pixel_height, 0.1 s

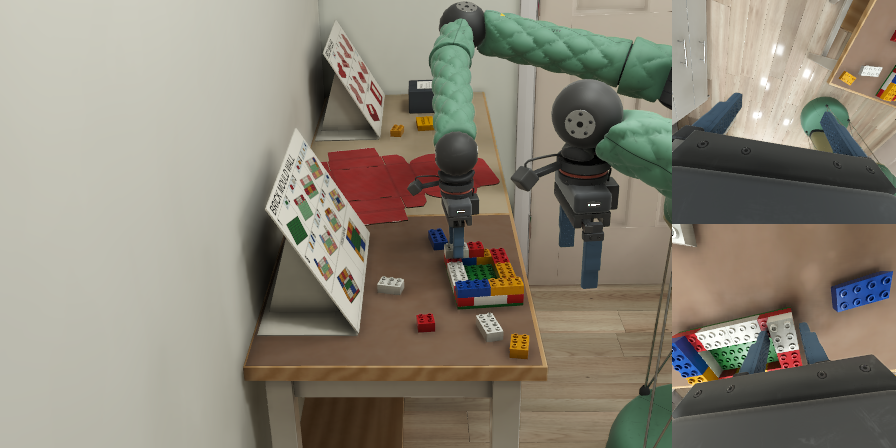R 202 848 1626, 0 100 0, -3 0 100, 42. L 299 583 1063, 0 100 0, -1 0 100, 110. Camera 894, -3 43 90, 100 6 0

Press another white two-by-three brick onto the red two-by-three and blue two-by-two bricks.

R455246045500500500501 L576257311500500500500
